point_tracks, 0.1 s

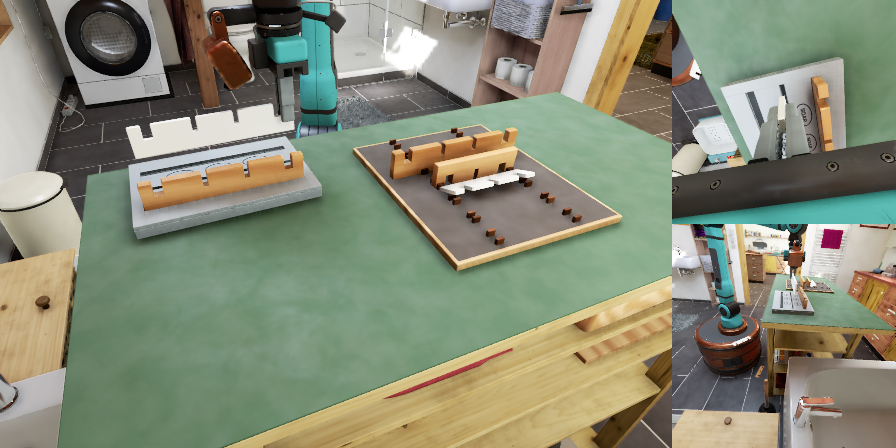R -81 -181 683, 1 79 61, 39 56 -73, 6. Base. Camera 1253, 0 -79 -62
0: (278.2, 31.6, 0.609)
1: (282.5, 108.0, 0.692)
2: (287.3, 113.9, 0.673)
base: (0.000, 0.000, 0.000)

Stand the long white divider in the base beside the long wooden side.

0: (274.9, 37.9, 0.615)
1: (279.5, 113.7, 0.695)
2: (283.1, 118.3, 0.681)
